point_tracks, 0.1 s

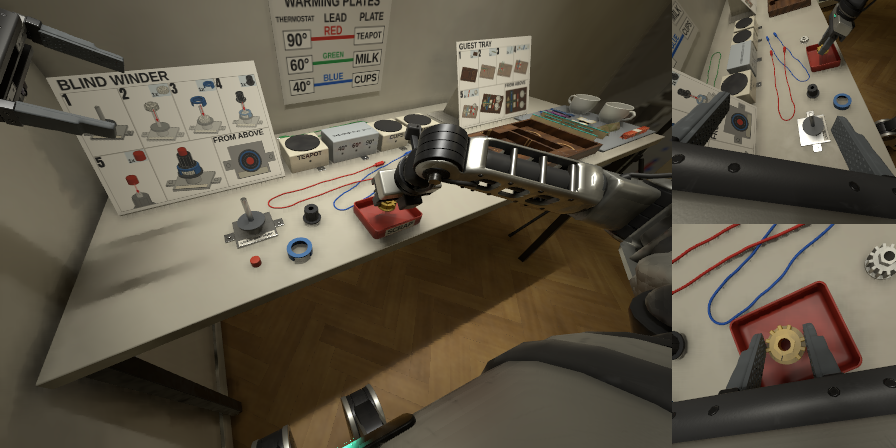R 117 -57 509, -12 19 97, 98 -16 15, 41. L -305 -175 299, 78 4 63, 21 92 -32, 110. Camera 1234, 0 -70 -71
0: (410.0, 177.8, 0.392)
1: (373.8, 200.0, 0.504)
2: (398.8, 196.2, 0.514)
10: (-63.2, 43.3, 0.224)
11: (101.0, 130.7, 0.279)
12: (112.1, 58.4, 0.320)

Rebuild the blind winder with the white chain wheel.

0: (409.1, 182.2, 0.400)
1: (375.7, 202.8, 0.513)
2: (396.3, 199.6, 0.521)
10: (-63.1, 43.3, 0.224)
11: (101.0, 130.7, 0.279)
12: (112.1, 58.4, 0.320)
